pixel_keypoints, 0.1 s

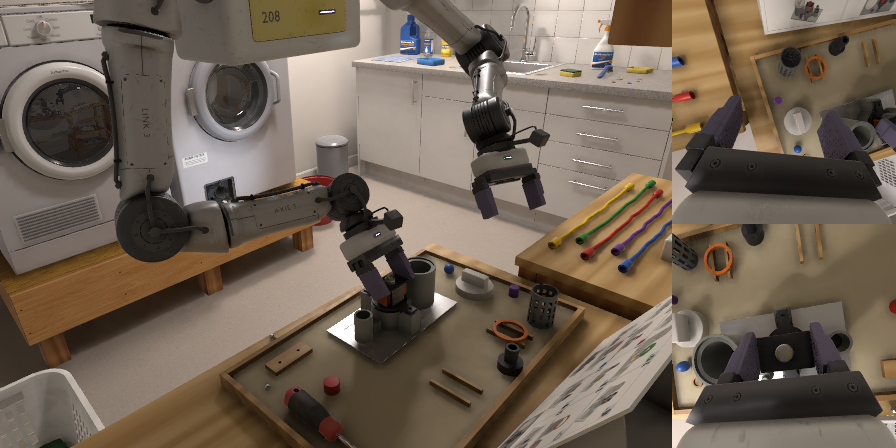R 99 104 857, 48 87 -8, -70 33 -63, 60. L 331 -33 910, 24 96 -16, -94 18 -29, 94. Base. Camera 570, -4 -90 -43

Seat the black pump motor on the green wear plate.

R522500501567575499541601503 L656383500 B500500500
